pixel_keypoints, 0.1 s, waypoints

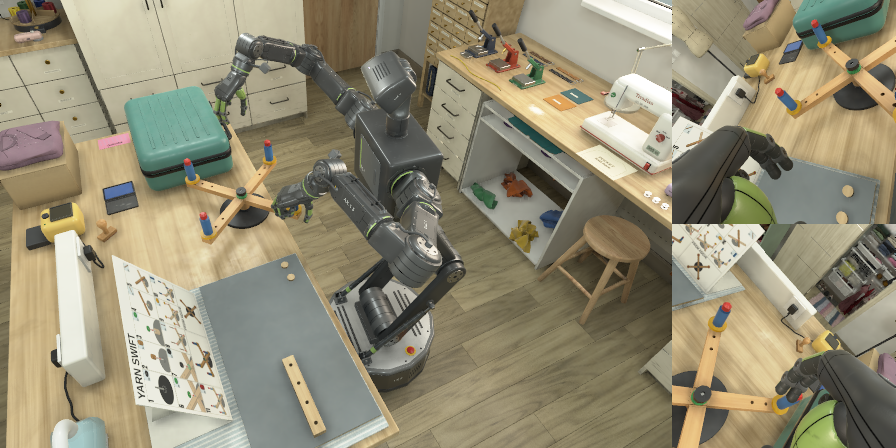R -333 -353 1471, 0 69 72, -74 49 -47, 51, tips 15 14 124, 24 80 125, 7 80 126, -10 40 66, -21 39 59. L -113 -22 1238, -2 69 73, 95 23 -20, 50, tips 15 -14 124, 24 -80 125, 6 -79 125, -10 -40 66, -22 -40 59. Base. Camera 1150, 0 -69 -72

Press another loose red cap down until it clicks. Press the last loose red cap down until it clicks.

R392288500408332501387345498t500499500i500500500r500500499l500500500 L464452471477504476455499470t500501500i500500500m500500500r500500500l500500499 B500500500
